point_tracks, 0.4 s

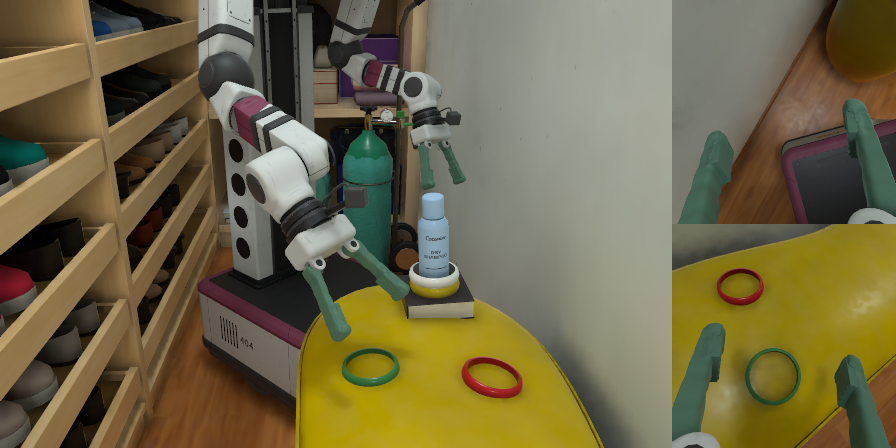R 42 105 713, 59 78 -20, -67 33 -66, 100. L 233 -94 1247, 26 97 -6, -71 15 -69, 100. Camera 906, -1 -93 -37
0: (312.9, 231.3, 0.737)
1: (398.2, 287.8, 0.753)
2: (336.7, 329.6, 0.673)
10: (428.1, 126.7, 1.254)
11: (426.1, 182.4, 1.206)
12: (458.4, 177.1, 1.288)

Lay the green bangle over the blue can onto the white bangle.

0: (313.6, 255.8, 0.750)
1: (397.4, 310.9, 0.765)
2: (336.9, 354.6, 0.686)
10: (427.4, 142.3, 1.266)
11: (425.4, 198.1, 1.218)
12: (457.4, 191.8, 1.301)
